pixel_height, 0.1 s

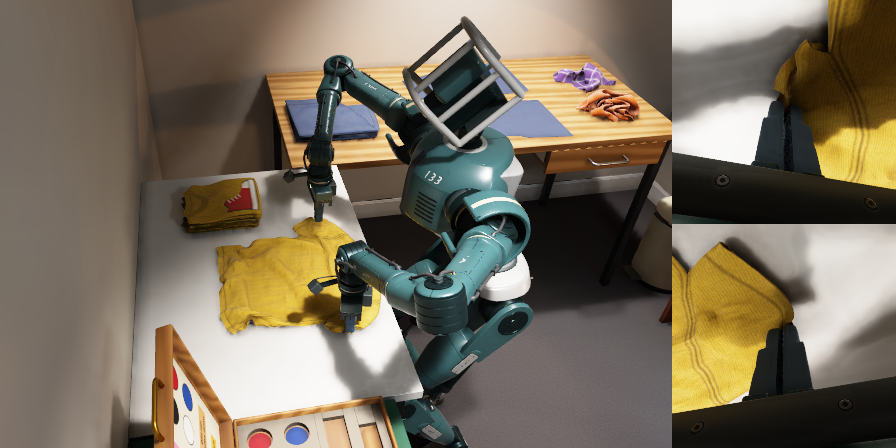R -11 1079 1378, -1 100 -1, -24 1 97, 2. L 72 1077 970, 1 100 -2, 7 2 100, 3. Base. Camera 1100, 2 63 78, 100 -4 0

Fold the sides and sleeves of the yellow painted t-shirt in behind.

R319215022500500500499 L353324023500494500498 B500500500
